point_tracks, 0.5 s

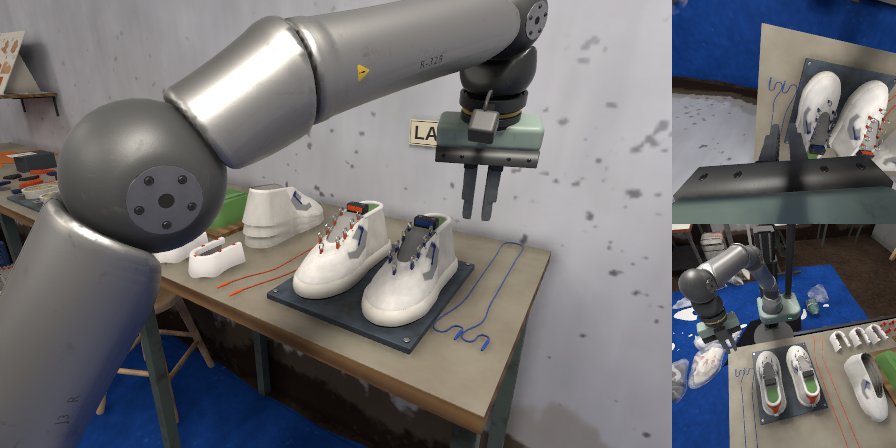R 184 -20 524, 8 82 56, -95 -11 30, 12. Base. Camera 374, 0 -93 -36
0: (488.7, 118.0, 0.456)
1: (489.3, 208.8, 0.519)
2: (463.4, 206.3, 0.528)
base: (0.000, 0.000, 0.000)

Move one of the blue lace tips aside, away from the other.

0: (491.5, 180.4, 0.478)
1: (495.6, 259.7, 0.540)
2: (471.0, 255.1, 0.554)
